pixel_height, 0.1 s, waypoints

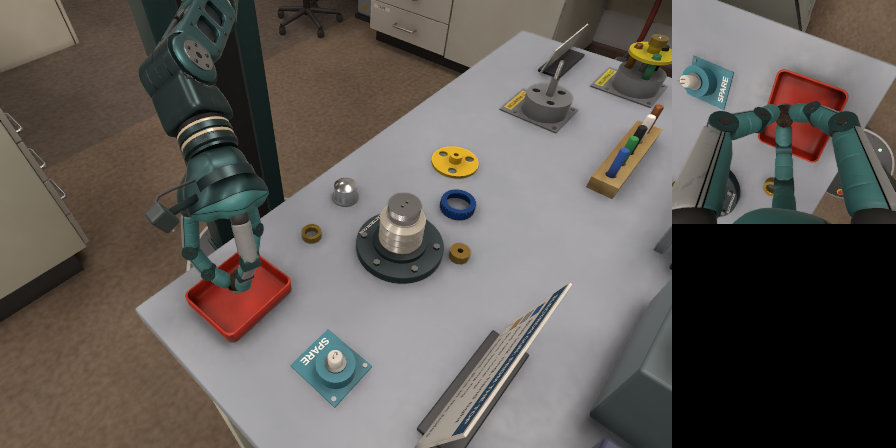R -130 447 320, 4 93 -37, -59 32 74, 12, tips 0 -14 152, 13 7 152, -12 7 152. Base. Camera 516, -2 74 67, 100 2 0

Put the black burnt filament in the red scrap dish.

R234286044501499500488t500514492i483490489m518487488 B500500500
